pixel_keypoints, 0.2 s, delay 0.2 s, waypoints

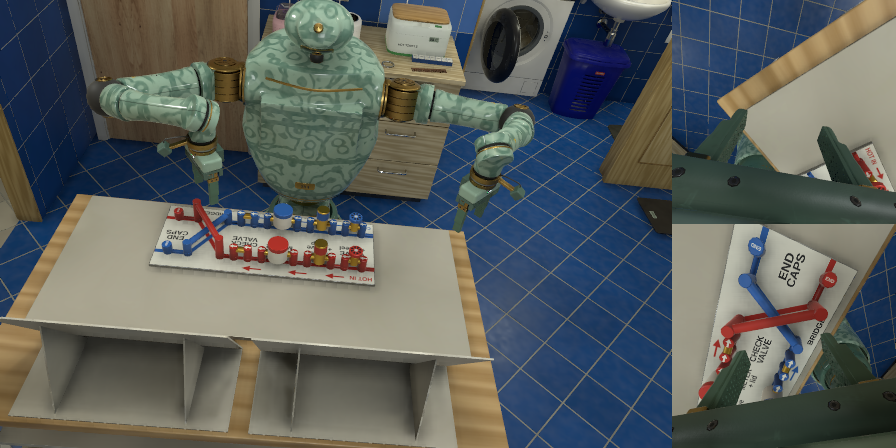R -316 -86 1318, -10 72 68, -55 -61 57, 79. L 329 -12 1341, -10 72 68, -73 42 -55, 79. Base. Camera 1045, 11 -72 -68

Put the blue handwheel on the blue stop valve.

R324382487338461488323426488 L644436500619504500642479500 B500501500
